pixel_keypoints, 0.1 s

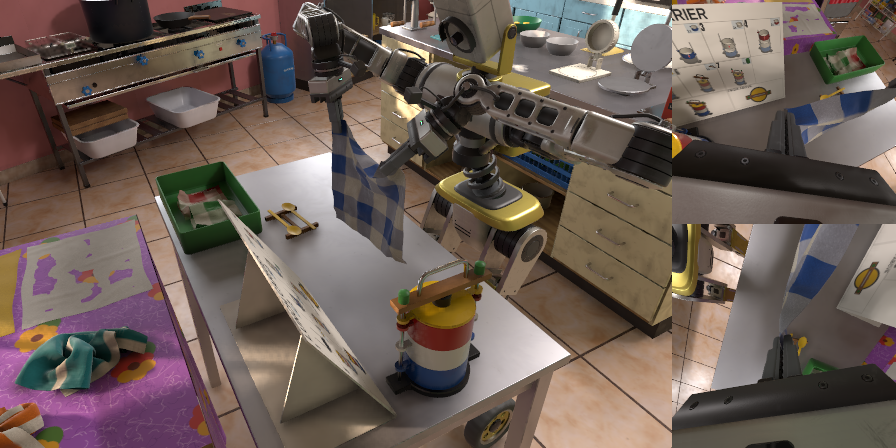R 5 -220 1133, 16 86 49, -46 50 -73, 2. L 100 -110 974, -70 57 42, 5 -55 83, 2. Base. Camera 757, -4 -83 -56

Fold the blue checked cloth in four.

R500262489503340494500343498 L595357513550418511550424516
